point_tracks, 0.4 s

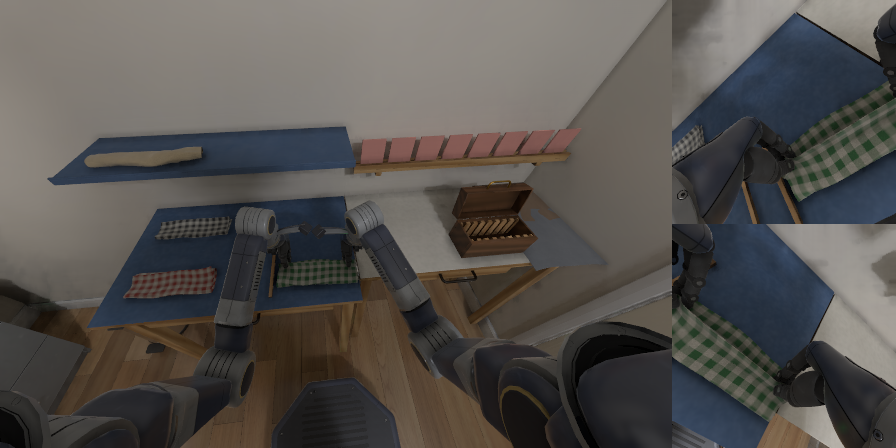R 37 115 694, 3 87 50, -14 -49 86, 0, tips 15 39 126, 24 51 126, 7 52 127, -10 43 56, -22 42 51. L -156 119 690, 4 86 50, 6 50 -87, 0, tips 16 -41 125, 24 -52 126, 6 -50 126, -10 -43 56, -22 -41 51. Base. Head -6 49. Camera 1442, 0 -66 -75
0: (346.9, 226.8, 0.635)
1: (347.5, 262.1, 0.686)
2: (346.4, 258.0, 0.703)
3: (0.015, 0.039, 0.126)
4: (0.024, 0.051, 0.126)
5: (0.007, 0.052, 0.127)
6: (-0.010, 0.043, 0.056)
7: (-0.022, 0.042, 0.051)
10: (277.6, 228.5, 0.630)
11: (283.9, 263.8, 0.681)
12: (284.8, 259.6, 0.698)
13: (0.016, -0.041, 0.125)
14: (0.024, -0.052, 0.126)
15: (0.006, -0.050, 0.126)
16: (-0.010, -0.043, 0.056)
17: (-0.022, -0.041, 0.051)
base: (0.000, 0.000, 0.000)
head: (-0.099, 0.850)

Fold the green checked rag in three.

0: (346.0, 228.4, 0.652)
1: (346.9, 263.0, 0.701)
2: (345.8, 259.1, 0.719)
3: (0.017, 0.059, 0.118)
4: (0.021, 0.041, 0.122)
5: (0.006, 0.040, 0.121)
10: (278.4, 230.4, 0.647)
11: (284.5, 265.3, 0.696)
12: (285.3, 261.2, 0.714)
13: (0.017, -0.059, 0.118)
14: (0.021, -0.041, 0.122)
15: (0.005, -0.041, 0.121)
17: (-0.021, -0.041, 0.051)
head: (-0.101, 0.850)
